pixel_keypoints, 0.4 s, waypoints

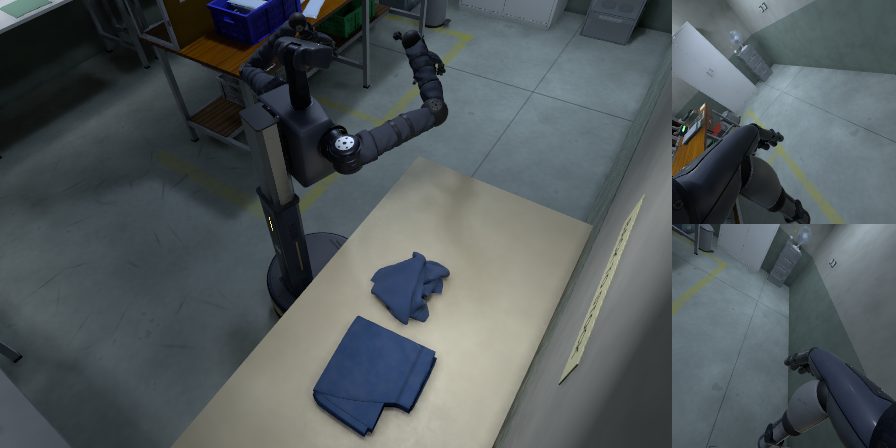R 363 -598 1793, 7 63 77, 81 -49 33, 96, tips 15 -12 123, 21 106 124, 4 106 125, -13 107 122, -28 104 102. L -48 -732 1964, 7 63 77, -81 49 -33, 96, tips 15 12 123, 21 -106 124, 4 -106 125, -13 -107 122, -28 -104 102. Base. Camera 2147, -7 -63 -77

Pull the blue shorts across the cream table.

R592237500578287500599271500 L487214500479260500500246500 B500500439
